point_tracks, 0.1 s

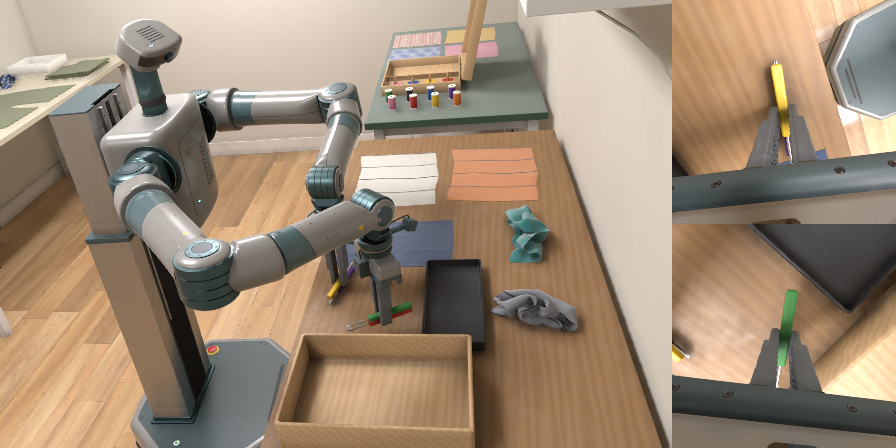R 101 195 1334, 13 86 50, 36 43 -83, 14. L 9 131 1509, 13 86 49, -91 -10 40, 13. Base. Camera 895, -13 -86 -50
0: (377.3, 268.4, 1.274)
1: (379.4, 310.5, 1.348)
2: (386.0, 319.2, 1.320)
10: (332.3, 235.1, 1.450)
11: (332.5, 276.8, 1.516)
12: (345.1, 278.6, 1.502)
base: (0.000, 0.000, 0.000)

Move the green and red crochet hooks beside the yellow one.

0: (377.3, 268.4, 1.274)
1: (379.9, 311.1, 1.346)
2: (385.5, 318.6, 1.323)
10: (332.7, 236.2, 1.451)
11: (333.7, 278.0, 1.516)
12: (344.7, 279.5, 1.505)
